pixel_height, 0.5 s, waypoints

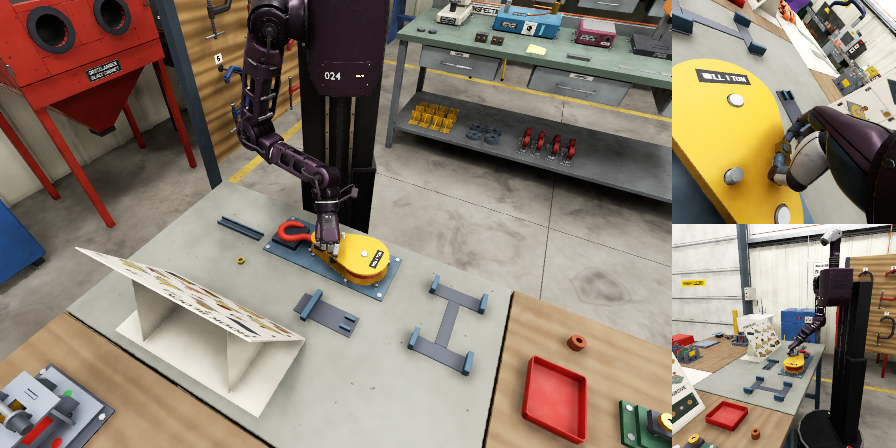R 5 727 619, 0 100 0, 9 0 -100, 10, tips 16 24 90, 15 55 92, 6 38 52, -9 36 47, -18 35 43. Base. Camera 787, 1 71 71, 100 -2 0

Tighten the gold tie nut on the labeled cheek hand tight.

R333250061500376500507t499495500i499504499m500499508r501497506l500497506 B500500500
